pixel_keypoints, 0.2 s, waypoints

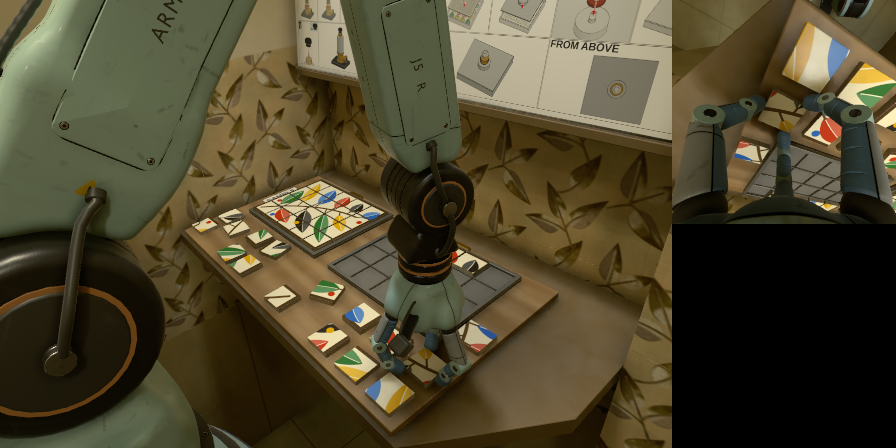R 115 179 591, 9 85 51, -57 -38 73, 49, tips 0 -32 146, 29 16 146, -29 16 146. Base. Camera 1294, -9 -85 -51

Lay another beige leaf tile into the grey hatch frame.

R587598501601722512573687489t500513496i483491494m518490493
